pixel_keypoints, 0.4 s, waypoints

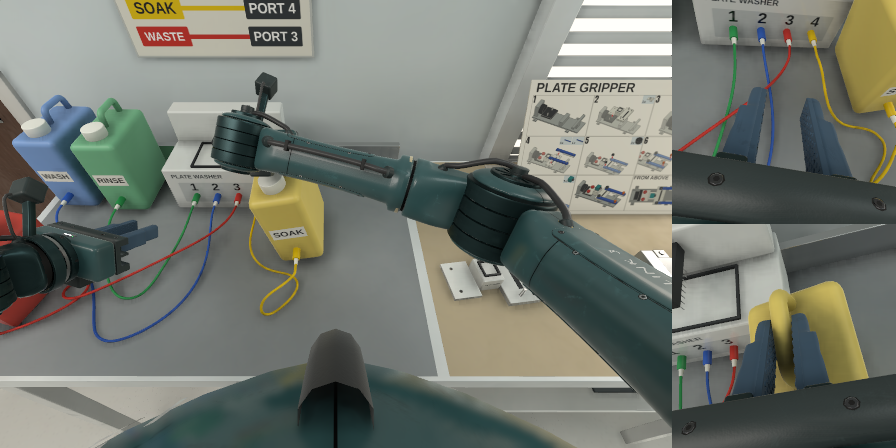R -116 -137 597, -1 -19 98, 100 -1 1, 14. L -309 10 514, 25 -25 93, 96 20 -21, 29. Base. Head 0 48. Camera 581, 0 -67 -74

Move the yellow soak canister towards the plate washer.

R419378475429384481441384480 L224547496316513497290503497 B500500500
